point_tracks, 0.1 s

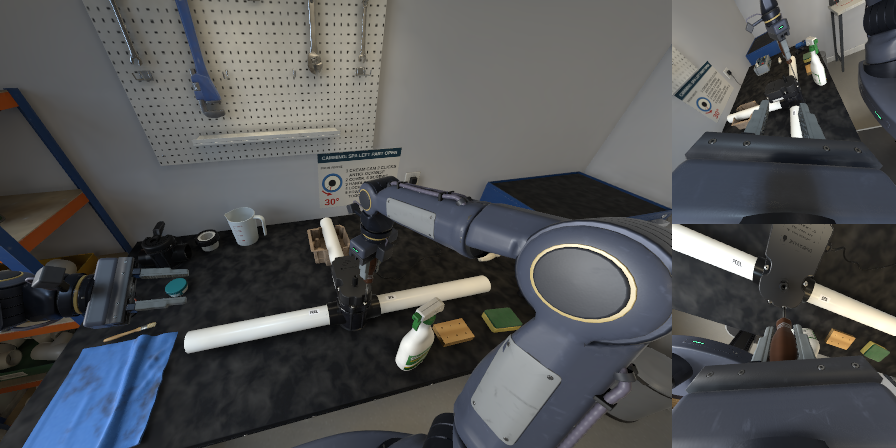R 86 119 601, -1 79 62, 79 -37 49, 27. L -301 121 453, 89 3 46, 17 90 -39, 42. Base. Camera 744, 0 -80 -60
0: (374.0, 234.0, 0.526)
1: (361.7, 273.8, 0.589)
2: (375.1, 265.2, 0.612)
10: (94.9, 292.1, 0.398)
11: (177.7, 302.3, 0.440)
12: (180.6, 269.8, 0.465)
base: (0.000, 0.000, 0.000)

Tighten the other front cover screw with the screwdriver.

0: (373.2, 237.2, 0.532)
1: (365.5, 273.9, 0.601)
2: (371.5, 270.5, 0.610)
10: (95.0, 292.0, 0.398)
11: (177.7, 302.2, 0.440)
12: (180.6, 269.7, 0.465)
